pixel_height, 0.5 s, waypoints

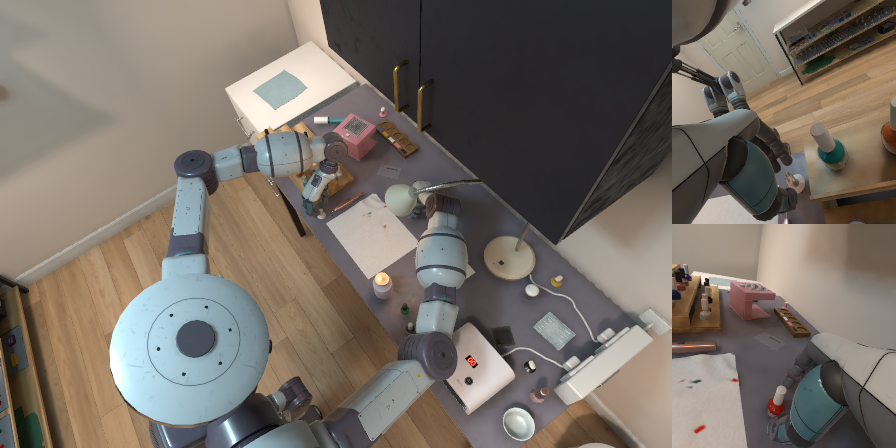R 73 1298 828, -31 95 10, 8 -8 99, 29, tips 22 23 154, 22 92 155, 9 54 93. L -263 1276 853, 0 100 0, 64 0 77, 32, tips 21 -31 153, 33 -84 155, 9 -84 155. Base. Camera 1339, -13 85 51, 99 16 0

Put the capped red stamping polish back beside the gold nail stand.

R410205044498495465495t500503500i500498500m500500500 L321211024500500500496t500498500i500501499m501502499 B500500500
